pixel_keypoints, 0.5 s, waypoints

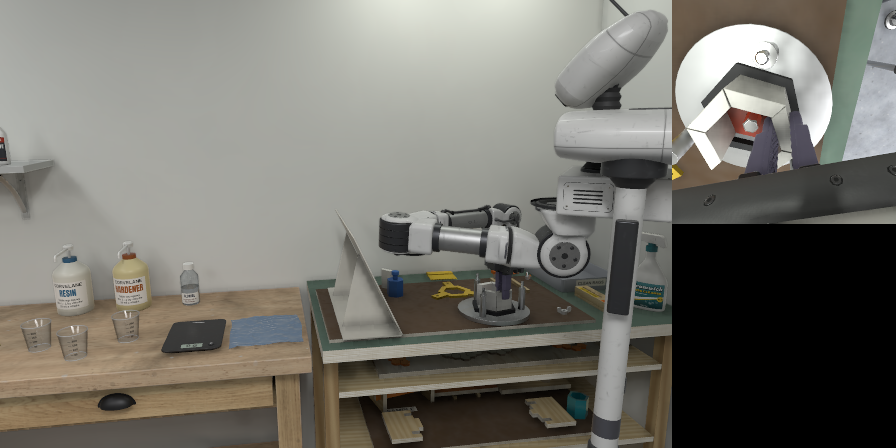R 471 197 1483, 3 98 19, 37 17 -91, 14. Base. Camera 1416, -3 -98 -21

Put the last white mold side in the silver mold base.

R666538499659596504670603494 B500500500
